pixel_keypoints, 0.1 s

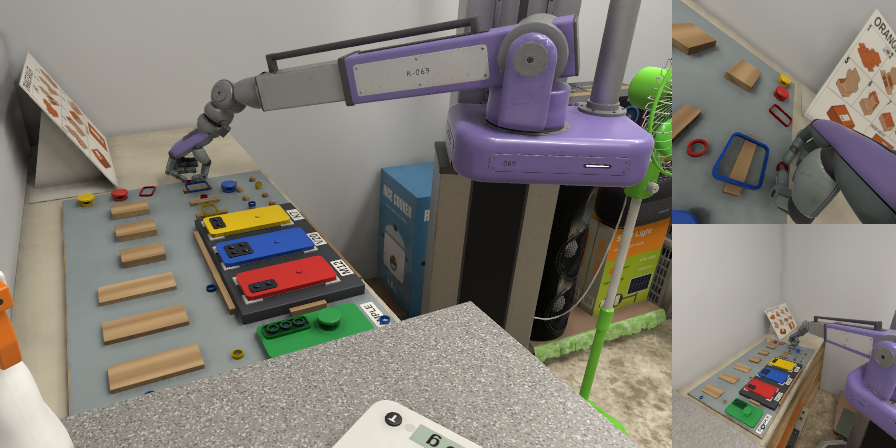R -351 -98 1333, 0 89 45, -99 7 -15, 0, tips 17 34 104, 19 59 104, 6 36 86, -8 31 78, -18 32 70. Base. Camera 526, 0 -89 -45

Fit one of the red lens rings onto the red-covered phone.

R348364499t501504498i501496498m500498496r500499497l502499497 B500500500
